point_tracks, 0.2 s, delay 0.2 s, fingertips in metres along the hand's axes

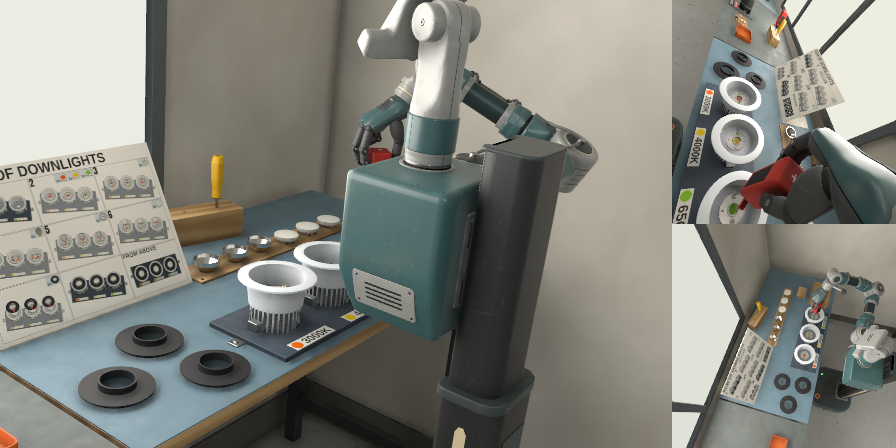R 83 -124 1592, -10 92 38, -93 5 -35, 35, tips 24 18 124, 23 70 126, 5 67 125, -10 43 56, -22 42 50. Base. Camera 664, 9 -94 -33
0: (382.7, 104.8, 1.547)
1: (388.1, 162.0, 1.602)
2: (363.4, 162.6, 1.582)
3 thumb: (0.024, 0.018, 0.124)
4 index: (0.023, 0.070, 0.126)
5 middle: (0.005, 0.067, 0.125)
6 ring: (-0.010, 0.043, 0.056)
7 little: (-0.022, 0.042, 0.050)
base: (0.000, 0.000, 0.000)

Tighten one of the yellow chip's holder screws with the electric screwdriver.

0: (372.4, 86.6, 1.500)
1: (375.0, 146.4, 1.551)
2: (356.0, 146.5, 1.538)
3 thumb: (0.018, 0.050, 0.115)
4 index: (0.021, 0.052, 0.121)
5 middle: (0.004, 0.055, 0.120)
7 little: (-0.021, 0.041, 0.051)
